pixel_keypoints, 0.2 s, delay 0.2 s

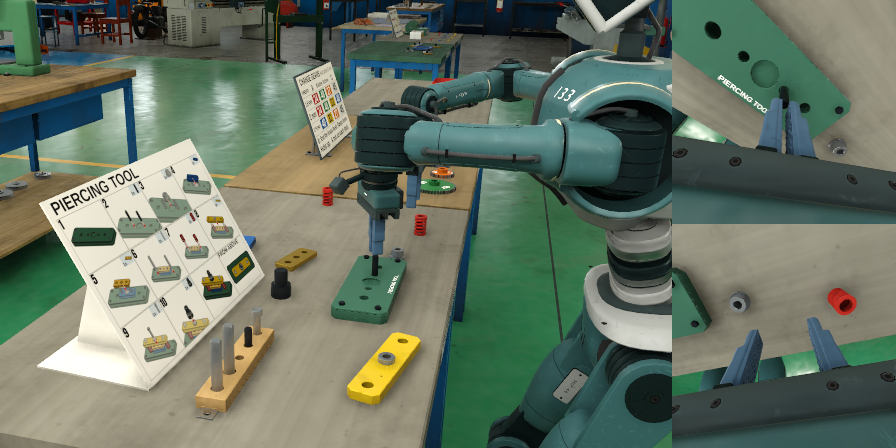R 167 -56 1528, -2 94 34, 24 -32 92, 50. L 76 43 1341, -2 94 34, -27 -33 90, 6. Base. Camera 574, 3 -94 -34

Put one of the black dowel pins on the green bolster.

R579379500 L541443500537531498540536502 B500500500
